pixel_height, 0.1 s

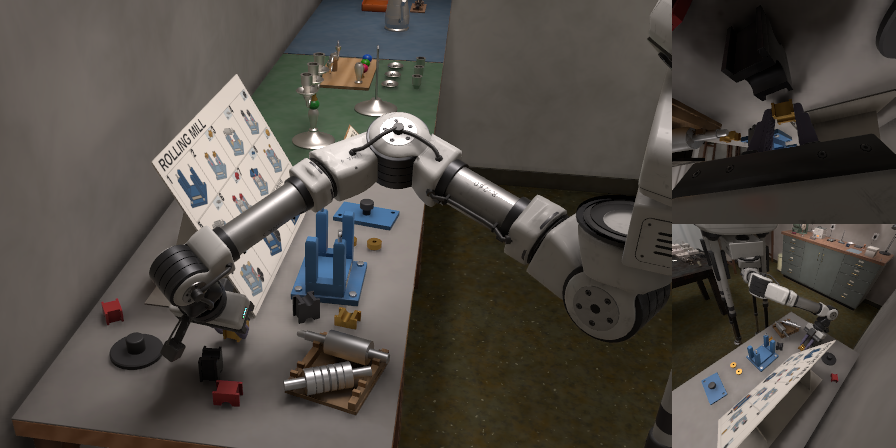R -158 754 999, 20 81 55, -95 1 33, 28. Base. Camera 788, 1 49 87, 100 -1 0

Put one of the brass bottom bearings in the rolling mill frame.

R232310061494485499472 B500500500
